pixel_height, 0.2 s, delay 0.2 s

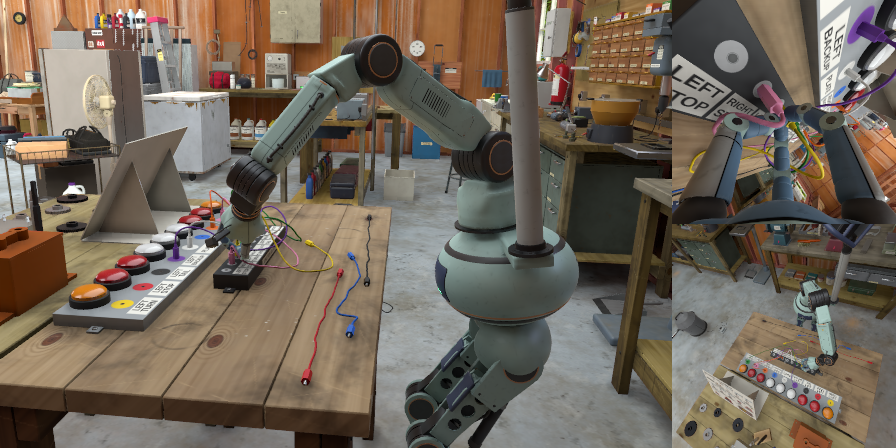R -216 404 1229, -23 75 62, -32 -66 68, 0, tips 0 -4 141, 10 3 144, -10 2 144. Base. Camera 464, 0 27 96, 100 -1 0

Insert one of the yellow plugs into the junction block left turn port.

R237252047500500500527t500516488i468485473m532486473 B500500500
